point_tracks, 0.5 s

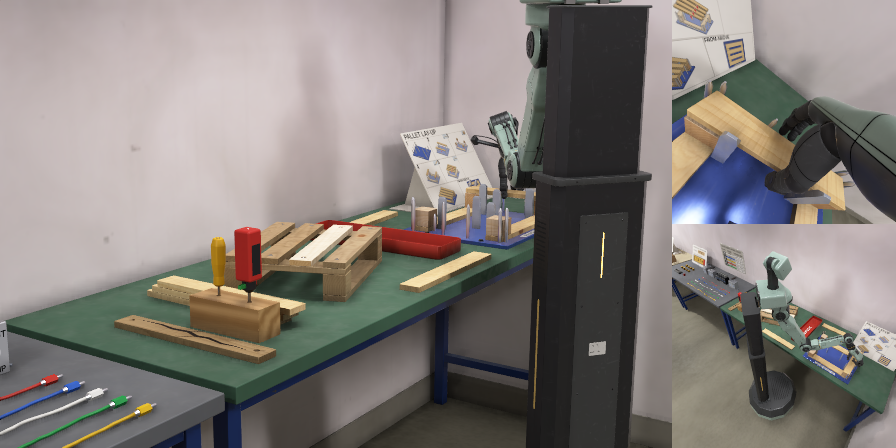R 571 -107 3141, 1 98 20, 57 -17 80, 70, tips 20 11 149, 31 101 150, 9 101 150, -13 50 74. Base. Camera 1496, 0 -98 -21
0: (510.8, 153.7, 3.117)
1: (503.7, 192.2, 3.105)
2: (515.5, 188.2, 3.178)
3: (0.020, 0.011, 0.149)
4: (0.031, 0.101, 0.150)
5: (0.009, 0.101, 0.150)
6: (-0.013, 0.050, 0.074)
base: (0.000, 0.000, 0.000)

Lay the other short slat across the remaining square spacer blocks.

0: (506.5, 139.6, 3.105)
1: (500.0, 178.3, 3.093)
2: (510.6, 174.5, 3.167)
3: (0.020, 0.012, 0.149)
6: (-0.013, 0.049, 0.079)
